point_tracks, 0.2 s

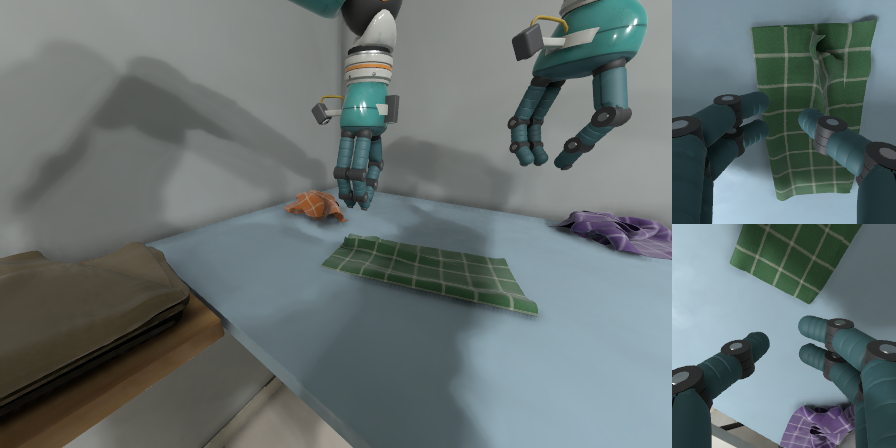R 277 -90 290, 1 93 37, -17 -36 92, 21, tips 0 -19 146, 12 18 147, -12 19 147. L 42 -44 346, 1 93 38, 51 -33 80, 21, tips 0 20 145, 12 -19 147, -12 -18 147. Base. Head 10 22. Camera 173, 0 -93 -38
0: (585.2, 39.4, 0.246)
1: (566.0, 154.5, 0.272)
2: (533.1, 152.2, 0.309)
3: (0.000, -0.019, 0.146)
4: (0.012, 0.018, 0.147)
5: (-0.012, 0.019, 0.147)
10: (365.5, 107.4, 0.301)
11: (367.1, 191.6, 0.363)
12: (356.2, 197.5, 0.330)
13: (0.000, 0.020, 0.145)
14: (0.012, -0.019, 0.147)
15: (-0.012, -0.018, 0.147)
base: (0.000, 0.000, 0.000)
head: (0.174, 0.385)

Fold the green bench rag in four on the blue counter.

0: (585.0, 39.7, 0.247)
1: (565.7, 154.7, 0.272)
2: (533.1, 152.4, 0.309)
4: (0.012, 0.019, 0.147)
10: (365.3, 108.9, 0.303)
11: (367.1, 192.3, 0.365)
12: (356.1, 198.4, 0.331)
13: (0.000, 0.021, 0.146)
14: (0.012, -0.020, 0.147)
15: (-0.012, -0.020, 0.147)
